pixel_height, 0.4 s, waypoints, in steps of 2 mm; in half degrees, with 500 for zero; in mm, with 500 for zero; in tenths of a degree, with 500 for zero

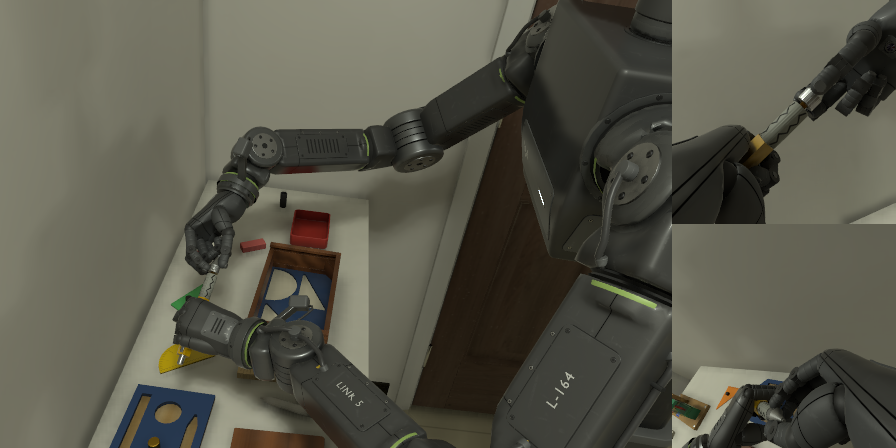R -110 527 621, 32 34 -88, -91 37 -18, 9, tips 13 28 104, 19 50 105, 5 50 105, -8 34 51, -18 32 46. L -141 603 583, -47 69 54, 82 57 0, 17, tips -11 -6 100, 17 -35 53, 4 -35 55, -8 -32 46, -18 -31 47. Base. Camera 1516, 7 57 82, 99 -12 0

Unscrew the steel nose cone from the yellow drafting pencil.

R214262495522441603491t500511496i499494498m500493497r500501498l500500499 L188319457500500500501t500501500i500499499m500499499r500499501l500497497 B500500500
